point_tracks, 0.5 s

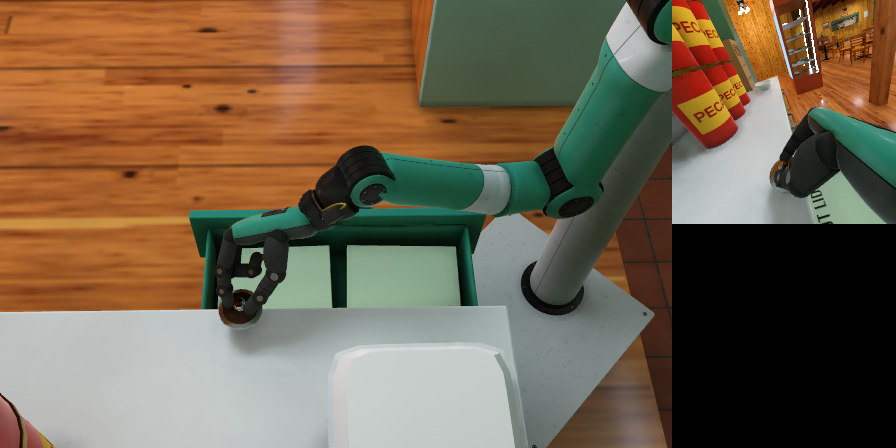R -145 114 1183, -28 94 19, -93 -31 17, 4, tips 21 40 153, 24 76 155, 9 55 79. Camera 1295, 1 -52 -85
0: (260.2, 224.0, 1.159)
1: (247.0, 301.0, 1.181)
2: (232.3, 295.7, 1.185)
3: (0.021, 0.040, 0.153)
4: (0.024, 0.076, 0.155)
5: (0.009, 0.055, 0.079)

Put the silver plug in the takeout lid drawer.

0: (268.2, 204.4, 1.192)
1: (254.0, 279.3, 1.213)
2: (242.3, 275.1, 1.217)
3: (0.023, 0.051, 0.150)
4: (0.025, 0.066, 0.151)
